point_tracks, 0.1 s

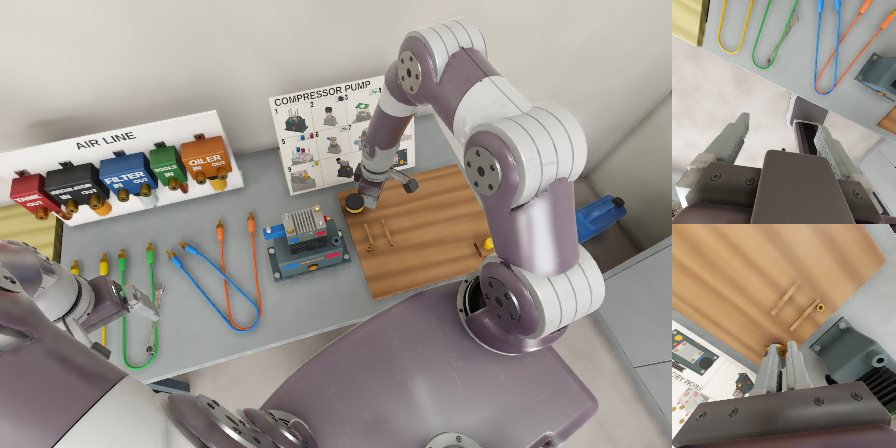R 89 -60 926, 0 48 88, -38 81 -44, 12. L -341 163 575, 0 48 88, 85 -46 25, 94. Base. Camera 906, 0 -48 -88
0: (374.7, 170.4, 0.820)
1: (372.6, 194.2, 0.933)
2: (368.2, 204.2, 0.919)
10: (69.6, 305.3, 0.470)
11: (153.5, 308.3, 0.590)
12: (80.6, 346.7, 0.561)
base: (0.000, 0.000, 0.000)

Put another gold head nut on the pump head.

0: (369.2, 168.9, 0.792)
1: (365.3, 195.3, 0.903)
2: (365.1, 202.2, 0.893)
10: (69.7, 305.5, 0.470)
11: (153.5, 308.4, 0.590)
12: (80.6, 346.7, 0.561)
